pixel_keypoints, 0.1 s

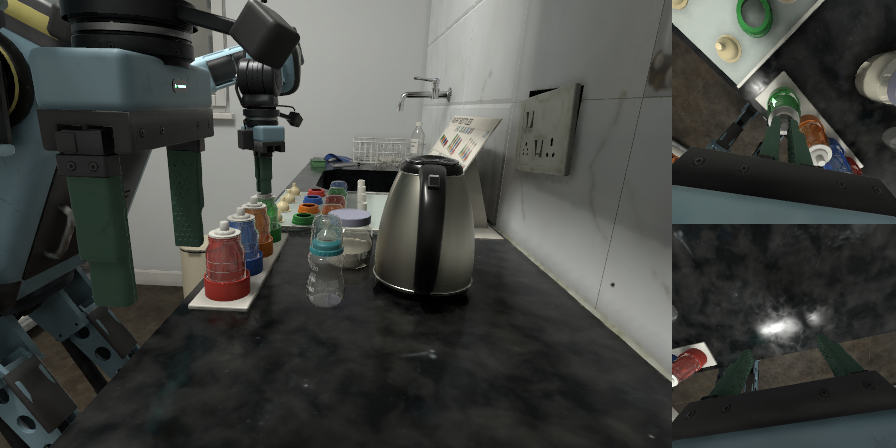R -120 19 273, -3 96 29, -7 28 -96, 89. L -146 -75 822, -1 96 26, 53 23 -81, 11. Base. Camera 276, 3 -96 -27

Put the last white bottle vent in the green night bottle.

R302255500 L426353500432447495424441506 B500500500
